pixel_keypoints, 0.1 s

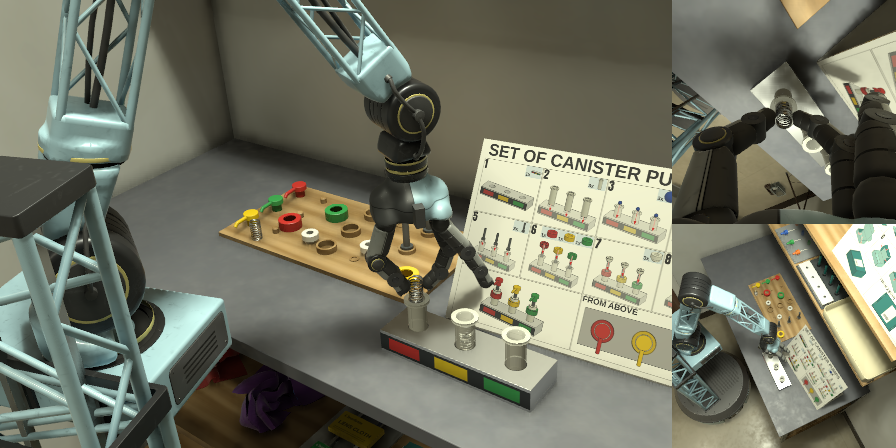R 120 83 1211, 11 88 47, 98 -18 10, 17, tips 0 -21 175, 30 102 174, 0 19 177, -30 100 175. Camera 1637, -10 -87 -48

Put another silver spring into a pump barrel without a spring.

R572483503571589504585585503t500510497i500506495m500485494r500500500
